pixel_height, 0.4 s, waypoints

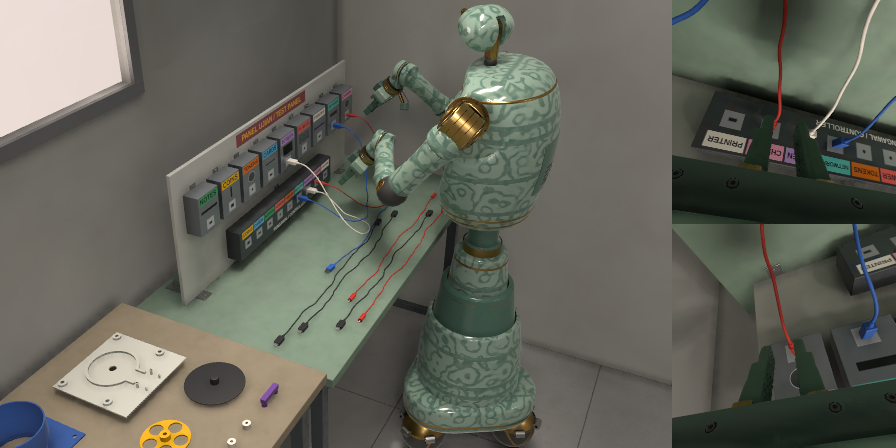R 123 1006 2489, -55 76 34, -53 -1 -85, 23. L 29 1170 2265, -61 76 23, -35 1 -94, 23. Base. Camera 1290, 0 51 86, 100 0 0

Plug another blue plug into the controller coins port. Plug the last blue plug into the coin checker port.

R388119254500547499500 L372189122500452500500
